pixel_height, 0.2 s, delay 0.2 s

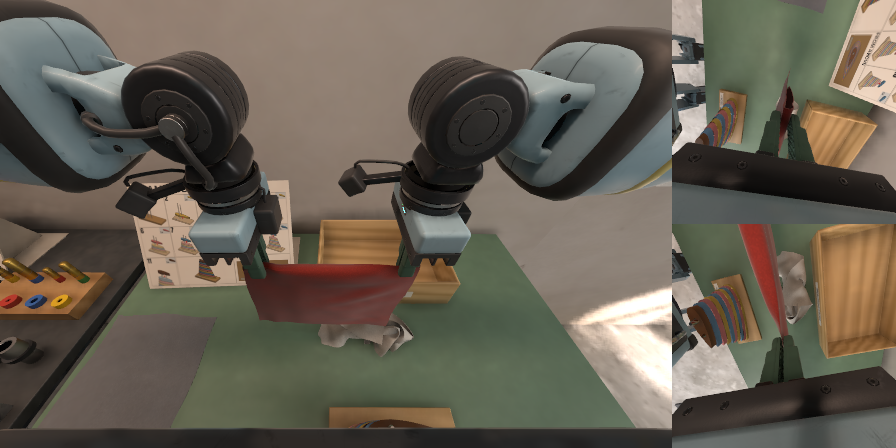R 101 267 196, 0 100 -1, -1 1 100, 2. L -111 263 196, 0 100 0, -1 0 100, 12. Base. Head 0 43. Camera 587, 0 68 73, 100 0 0

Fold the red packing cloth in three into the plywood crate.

R405265320500500500501 L258264324500500500497 B511437501 E500499
